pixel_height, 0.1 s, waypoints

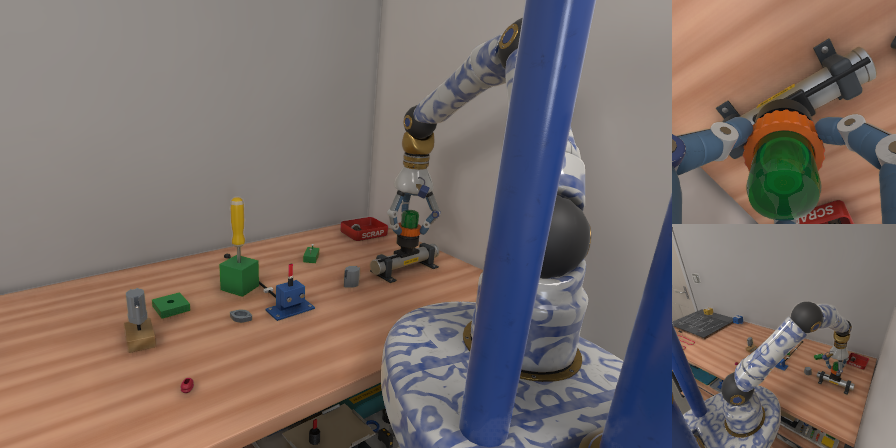R 193 390 1087, -1 100 1, -91 -1 42, 52, tips 0 -34 145, 29 17 146, -29 18 146. Base. Camera 506, 1 34 94, 100 -4 0

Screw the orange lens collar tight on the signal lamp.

R408225116500575501486t500512497i485491495m515489494 B500500500
